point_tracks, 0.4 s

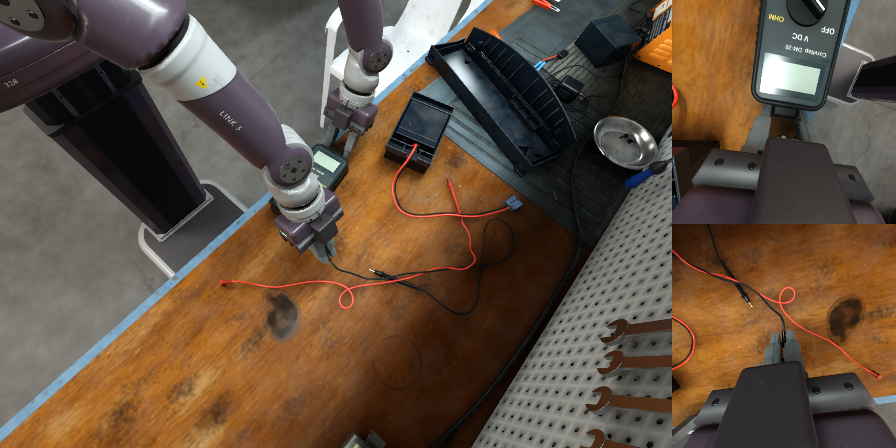R -20 49 630, 21 61 76, -70 64 -32, 8. L 6 -168 801, -24 63 74, -84 -52 16, 36. Camera 693, 6 -39 -92
0: (304.3, 207.1, 0.539)
1: (329.2, 245.9, 0.634)
2: (317.8, 256.6, 0.626)
10: (353.0, 100.1, 0.712)
11: (327.4, 141.4, 0.805)
12: (348.4, 153.6, 0.796)

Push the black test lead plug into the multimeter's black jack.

0: (276.9, 159.5, 0.555)
1: (304.6, 203.4, 0.652)
2: (297.3, 211.2, 0.645)
10: (353.0, 100.2, 0.712)
11: (333.9, 145.3, 0.803)
12: (341.6, 149.7, 0.799)
